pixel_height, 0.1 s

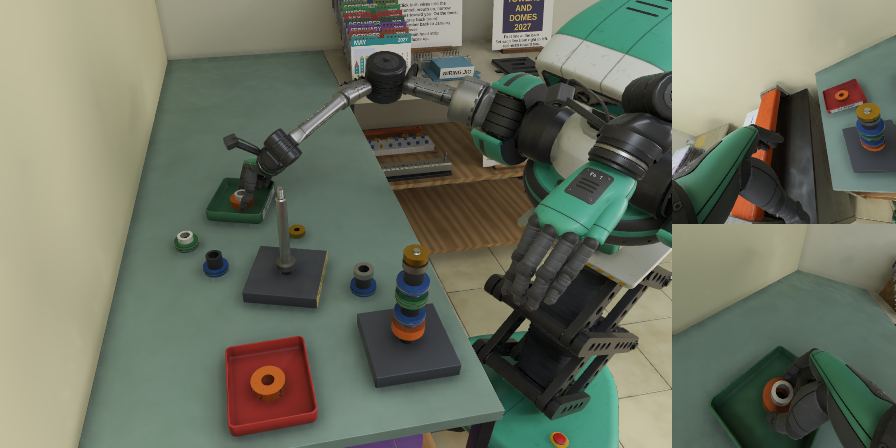R -226 669 1017, -40 91 -10, -22 1 97, 29, tips 15 16 124, 15 75 125, 6 43 70, -10 40 61, -21 40 56. L 248 410 465, 0 100 0, 80 0 60, 96, tips 15 12 123, 21 -106 124, 4 -106 125, -13 -107 122, -28 -104 102. Base. Camera 691, 0 59 80, 100 1 0

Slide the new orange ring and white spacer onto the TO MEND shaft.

R241195025500500500485t501519497i502482496m500500497r500500497l500500499 L543267281 B500500500
